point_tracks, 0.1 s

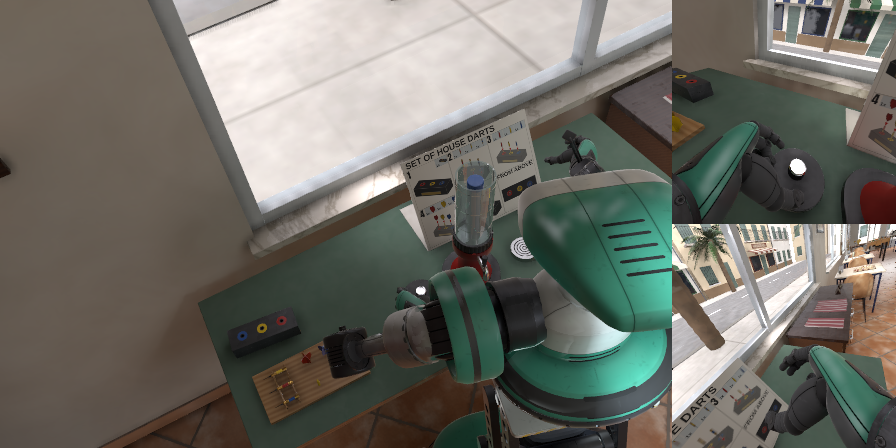R 586 -188 1547, -33 -8 94, 81 -53 24, 63, tips 15 8 124, 24 85 126, 7 86 125, -10 40 66, -22 39 59. L 234 202 1693, 39 -7 92, 90 25 -36, 46, tips 15 -4 124, 15 -87 125, 6 -44 75, -10 -40 66, -21 -39 60. Base. Camera 2325, -15 -60 -79
0: (592.9, 149.6, 1.434)
1: (547.5, 159.0, 1.537)
2: (570.3, 143.2, 1.556)
3: (0.015, 0.008, 0.124)
4: (0.024, 0.085, 0.126)
5: (0.007, 0.086, 0.125)
6: (-0.010, 0.040, 0.066)
7: (-0.022, 0.039, 0.059)
10: (404.8, 301.5, 1.583)
11: (427.5, 296.8, 1.681)
12: (405.7, 290.0, 1.705)
13: (0.015, -0.004, 0.124)
14: (0.015, -0.087, 0.125)
15: (0.006, -0.044, 0.075)
16: (-0.010, -0.040, 0.066)
17: (-0.021, -0.039, 0.060)
base: (0.000, 0.000, 0.000)

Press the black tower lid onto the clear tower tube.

0: (593.0, 149.5, 1.434)
1: (547.5, 159.0, 1.537)
2: (570.3, 143.2, 1.556)
7: (-0.021, 0.040, 0.059)
10: (407.1, 299.9, 1.603)
11: (427.3, 294.8, 1.704)
12: (409.8, 289.3, 1.723)
13: (0.015, -0.012, 0.124)
14: (0.015, -0.080, 0.125)
15: (0.007, -0.043, 0.074)
